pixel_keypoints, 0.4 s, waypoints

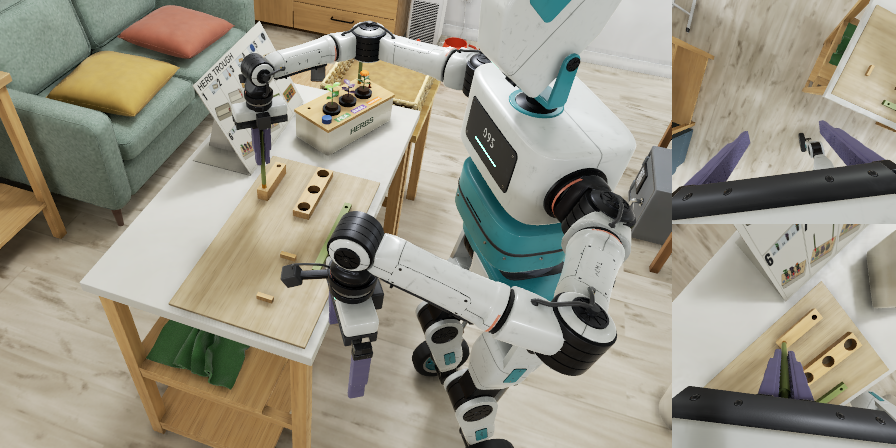R -193 -172 1492, -4 71 70, 93 -22 28, 12. L 16 206 913, -4 71 70, -22 -69 69, 128. Base. Camera 1874, 4 -71 -70

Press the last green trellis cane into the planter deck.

R428305487426366489434363487 L513621500 B500500500
